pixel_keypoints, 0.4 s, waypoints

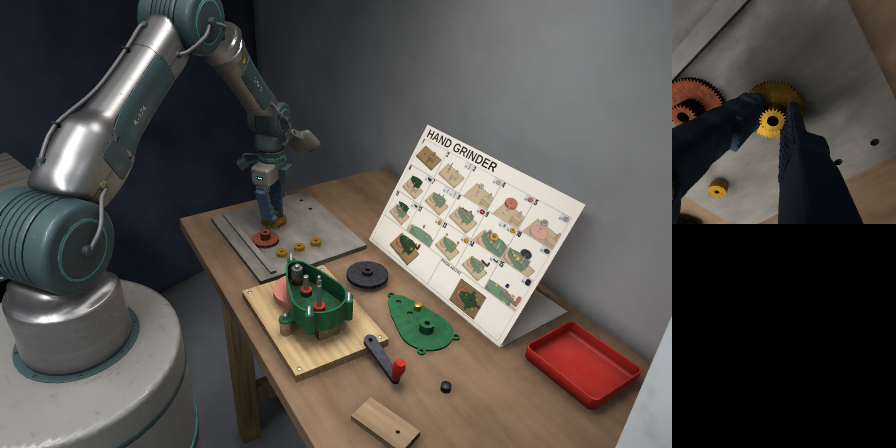R -148 -28 1392, 0 84 54, 41 -49 77, 20. Base. Camera 759, 1 -84 -54

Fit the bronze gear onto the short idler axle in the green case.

R455416378454494386460484382 B500500500
